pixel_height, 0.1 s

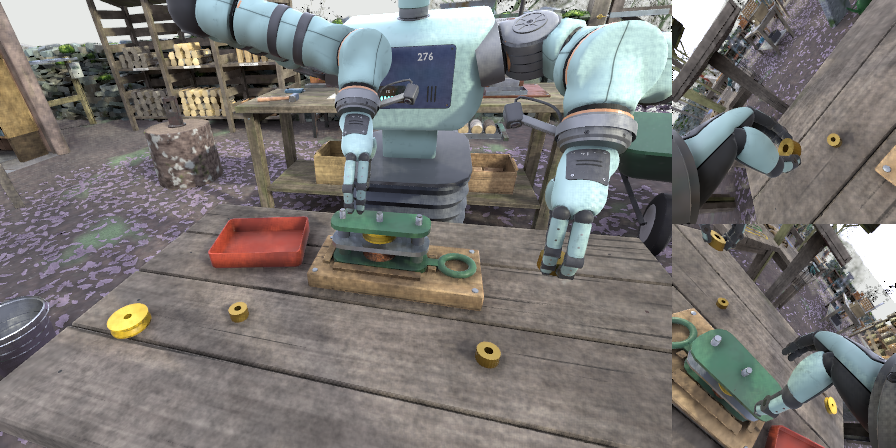R 24 222 468, -1 100 0, -22 0 -97, 72, tips 12 -3 104, 18 81 105, 3 82 105. L 219 231 300, 0 100 0, 42 0 91, 20, tips 13 -25 104, 18 -57 105, 4 -58 105. Base. Camera 377, -3 50 86, 100 7 0

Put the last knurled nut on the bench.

R378201139500506499499t500500500i500500500m500500500 L586289120499513500486t502481494i499513496m500507498 B500500500
